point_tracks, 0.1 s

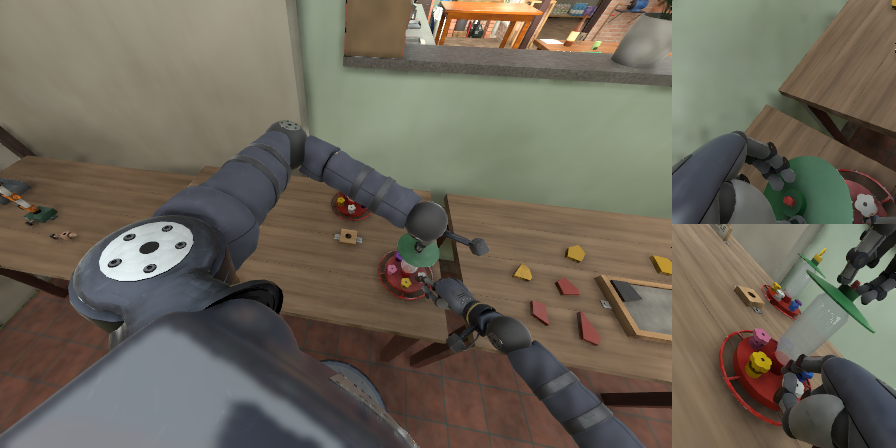R 284 218 669, -9 40 91, -33 -87 35, 0, tips 33 78 94, 29 110 122, 5 40 64, -10 38 58, -22 37 54. L 234 53 611, 0 62 79, -54 66 -52, 32, tips 15 -23 124, 24 -70 125, 6 -70 125, -10 -40 66, -22 -39 59. Base. Head 41 52. Camera 1505, 0 -62 -79
0: (453.3, 291.0, 0.559)
1: (431.9, 299.5, 0.665)
2: (428.6, 292.8, 0.672)
3: (0.033, 0.078, 0.094)
4: (0.029, 0.110, 0.122)
5: (0.005, 0.040, 0.064)
6: (-0.010, 0.038, 0.058)
7: (-0.022, 0.037, 0.054)
10: (436.1, 213.7, 0.517)
11: (417.2, 249.2, 0.598)
12: (423.8, 235.7, 0.625)
13: (0.015, -0.023, 0.124)
14: (0.024, -0.070, 0.125)
15: (0.006, -0.070, 0.125)
16: (-0.010, -0.040, 0.066)
17: (-0.022, -0.039, 0.059)
base: (0.000, 0.000, 0.000)
head: (0.719, 0.906)

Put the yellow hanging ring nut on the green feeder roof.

0: (453.2, 291.1, 0.559)
1: (431.8, 299.5, 0.665)
2: (428.5, 292.8, 0.672)
4: (0.029, 0.109, 0.121)
7: (-0.022, 0.037, 0.055)
10: (437.1, 209.1, 0.505)
11: (417.7, 246.2, 0.586)
12: (424.5, 232.0, 0.614)
13: (0.015, -0.021, 0.124)
14: (0.024, -0.072, 0.125)
15: (0.006, -0.072, 0.125)
17: (-0.021, -0.039, 0.059)
head: (0.717, 0.906)
